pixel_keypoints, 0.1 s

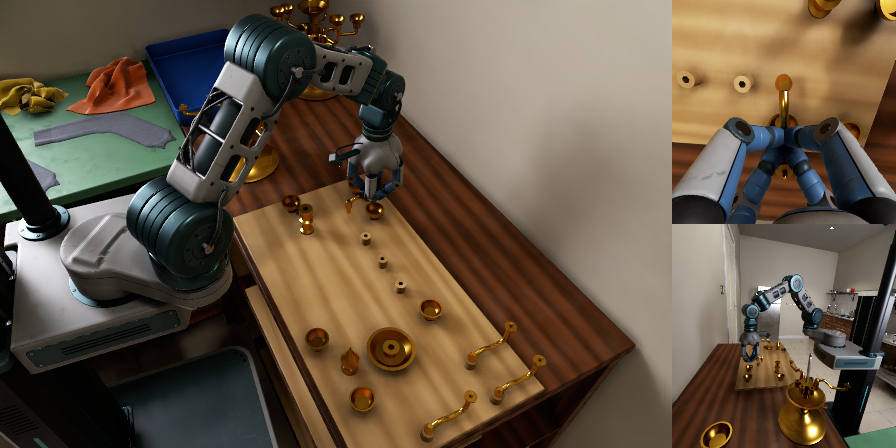R 83 -67 1124, 1 69 72, 24 -70 67, 1, tips 0 -10 155, 10 0 155, 0 10 155, -10 0 155. Base. Camera 853, -1 -69 -72

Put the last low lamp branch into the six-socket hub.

R521360512520429514521423510t500525482i463500469m500464469r536500469 B500500500
